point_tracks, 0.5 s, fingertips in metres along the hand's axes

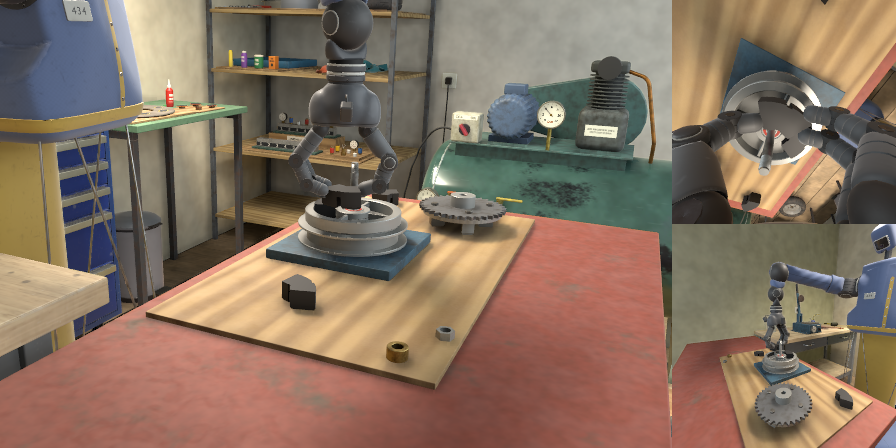R 10 -49 1050, -3 96 29, -100 -4 4, 43, tips 0 -36 159, 15 32 160, -15 29 159. Camera 374, 3 -96 -29
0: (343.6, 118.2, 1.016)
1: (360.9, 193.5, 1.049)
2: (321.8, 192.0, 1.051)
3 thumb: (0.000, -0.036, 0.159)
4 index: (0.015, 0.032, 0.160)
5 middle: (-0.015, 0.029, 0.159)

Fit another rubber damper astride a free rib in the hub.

0: (342.8, 129.3, 1.018)
1: (355.6, 203.9, 1.052)
2: (325.5, 202.7, 1.053)
3 thumb: (0.000, -0.032, 0.158)
4 index: (0.015, 0.027, 0.158)
5 middle: (-0.015, 0.026, 0.158)
